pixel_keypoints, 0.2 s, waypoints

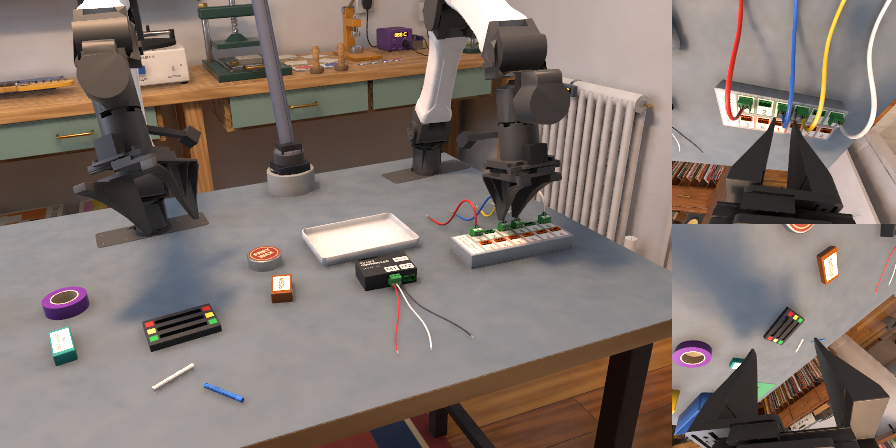R -228 -8 790, 27 96 2, 92 -25 -30, 75. L 273 -19 917, 13 97 22, 96 -18 23, 22. Camera 431, -5 -91 -41

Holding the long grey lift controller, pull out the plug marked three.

L664368500
